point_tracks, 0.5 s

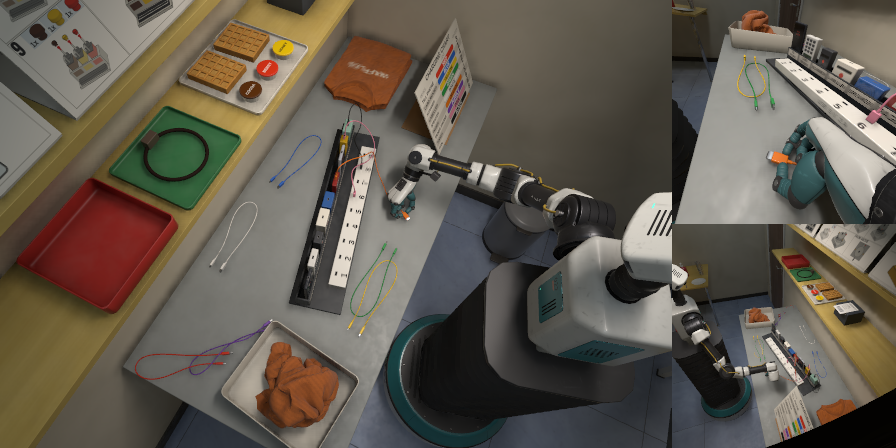R 241 -30 1527, 21 76 62, -87 44 -24, 4, tips 17 33 106, 18 60 108, 7 45 63, -10 43 56, -22 42 51. Base. Camera 1352, 2 -45 -89
0: (399.1, 187.3, 1.452)
1: (405.8, 213.1, 1.530)
2: (400.2, 216.0, 1.524)
3: (0.017, 0.033, 0.106)
4: (0.018, 0.060, 0.108)
5: (0.007, 0.045, 0.063)
6: (-0.010, 0.043, 0.056)
7: (-0.022, 0.042, 0.051)
base: (0.000, 0.000, 0.000)

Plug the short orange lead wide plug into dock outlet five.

0: (399.5, 185.8, 1.442)
1: (405.8, 212.1, 1.519)
2: (401.1, 214.6, 1.515)
3: (0.017, 0.036, 0.104)
4: (0.019, 0.054, 0.106)
6: (-0.011, 0.043, 0.056)
